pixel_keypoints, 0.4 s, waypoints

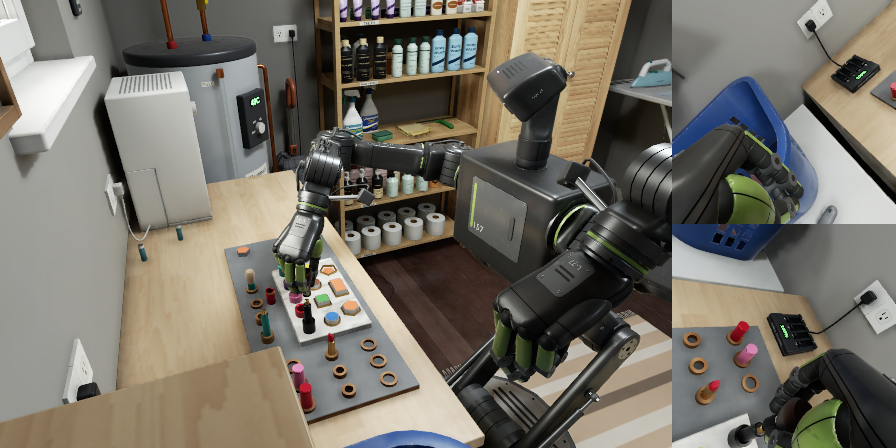R -57 117 875, 3 87 50, -48 45 -75, 10, tips 16 34 124, 23 60 124, 6 58 126, -10 42 57, -22 41 52. L 195 147 478, 3 88 48, 97 -14 19, 0, tips 15 -41 123, 24 -49 125, 6 -50 125, -10 -41 61, -22 -40 55. Camera 674, -3 -87 -49

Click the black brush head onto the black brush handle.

R466513502472588498467596506t500506499i500499501m500495497r500500500l500500501 L702565502690702501674708501t501498499i499501499m500501499r500500500l500499500
